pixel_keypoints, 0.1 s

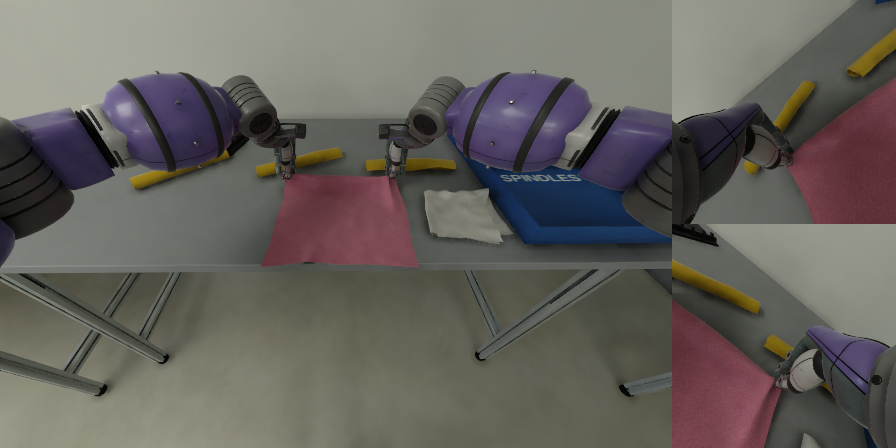R 138 -130 598, 0 67 74, -8 -74 67, 0, tips 14 41 125, 22 50 126, 4 47 125, -13 47 122. L -116 -131 599, 0 67 74, -9 74 -67, 0, tips 14 -39 126, 21 -51 126, 3 -49 126, -13 -47 122. Base. Head 0 46. Camera 1245, 0 -70 -72

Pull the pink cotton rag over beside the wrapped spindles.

R564358507t503510497i498492498m500499500 L445357507t502486496i499509497m501504498r500499500 B500500500 E500499
